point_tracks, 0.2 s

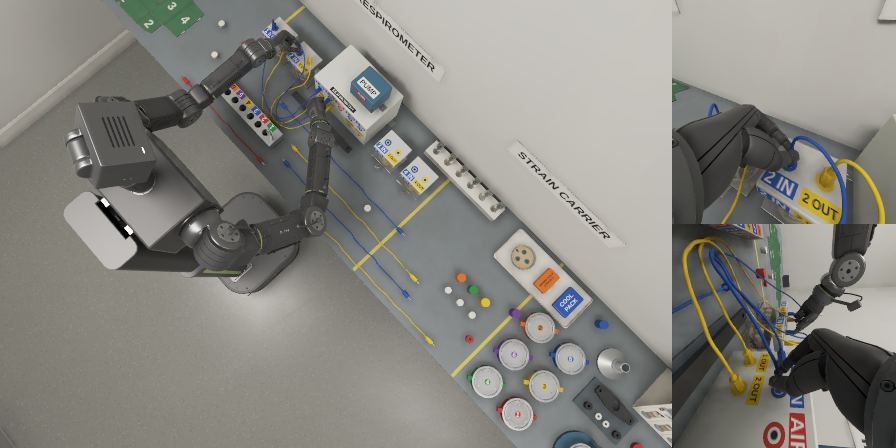R -50 -430 1383, 41 -53 74, -67 -73 -15, 0, tips 15 29 105, 15 43 105, 6 37 53, -9 36 47, -19 35 43. L -139 -638 1392, 69 11 71, -1 99 -13, 0, tips 16 -30 105, 15 -45 105, 6 -38 53, -8 -35 47, -18 -35 43. Base. Camera 1428, 0 -14 -99
0: (305.5, 113.8, 1.294)
1: (323.0, 105.4, 1.385)
2: (319.2, 101.1, 1.382)
3: (0.015, 0.029, 0.105)
4: (0.015, 0.043, 0.105)
5: (0.006, 0.037, 0.053)
6: (-0.009, 0.036, 0.047)
7: (-0.019, 0.035, 0.043)
10: (269.5, 31.2, 1.306)
11: (296.4, 49.1, 1.391)
12: (296.5, 43.9, 1.393)
13: (0.016, -0.030, 0.105)
14: (0.015, -0.045, 0.105)
15: (0.006, -0.038, 0.053)
16: (-0.008, -0.035, 0.047)
17: (-0.018, -0.035, 0.043)
base: (0.000, 0.000, 0.000)

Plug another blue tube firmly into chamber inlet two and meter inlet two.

0: (306.4, 113.1, 1.295)
1: (323.9, 104.8, 1.385)
2: (320.2, 100.4, 1.382)
3: (0.014, 0.041, 0.101)
4: (0.016, 0.033, 0.102)
5: (0.006, 0.037, 0.054)
7: (-0.018, 0.035, 0.044)
10: (270.3, 32.8, 1.315)
11: (296.8, 50.9, 1.400)
12: (296.9, 45.7, 1.403)
13: (0.014, -0.040, 0.102)
14: (0.015, -0.037, 0.102)
16: (-0.009, -0.035, 0.047)
